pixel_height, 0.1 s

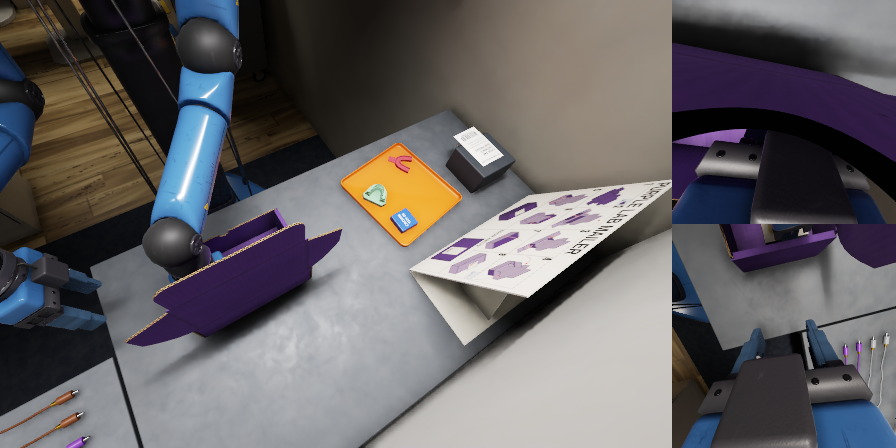R -362 547 122, 30 95 -1, 48 -16 -86, 60. L -190 662 165, 7 99 -11, -85 0 -53, 38. Base. Camera 678, 7 88 46, 100 -8 0

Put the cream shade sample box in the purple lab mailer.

R089302131 L218296016500500500515 B500500500
